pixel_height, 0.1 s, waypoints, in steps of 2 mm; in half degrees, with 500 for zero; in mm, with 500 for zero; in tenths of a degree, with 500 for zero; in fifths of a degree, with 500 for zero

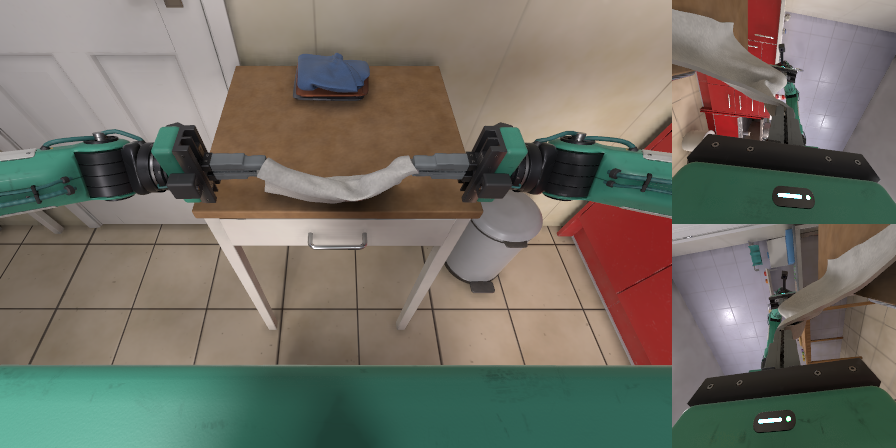R 121 343 329, -100 -1 2, 0 100 4, 3. L -109 338 325, 100 -1 2, -1 -100 -3, 2. Base. Head 0 56. Camera 1289, 0 83 56, 100 0 0

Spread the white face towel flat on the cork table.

R423165473500500500498 L255165475500500500498 B499500500 E500496
